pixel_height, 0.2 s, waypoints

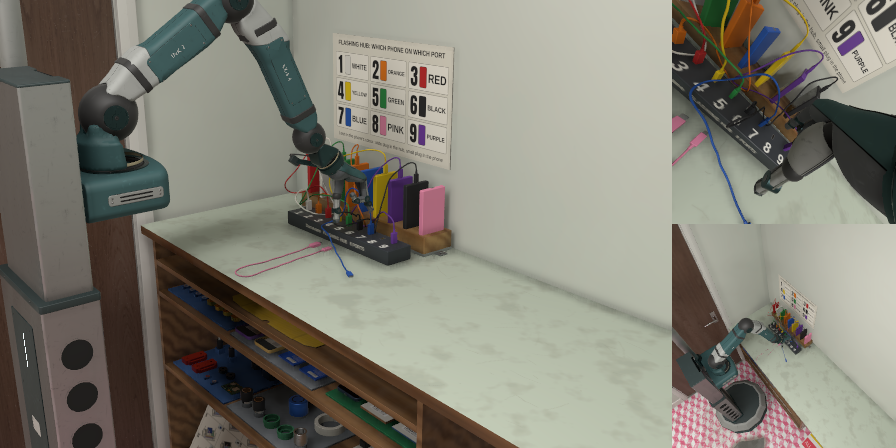R 36 611 1920, 11 99 -6, 79 -5 62, 63, tips 15 -7 124, 15 100 126, 6 43 74. Base. Camera 732, 0 32 95, 100 1 0

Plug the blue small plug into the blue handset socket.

R351212120501499500499t500500500i500501500m500500500 B500500500
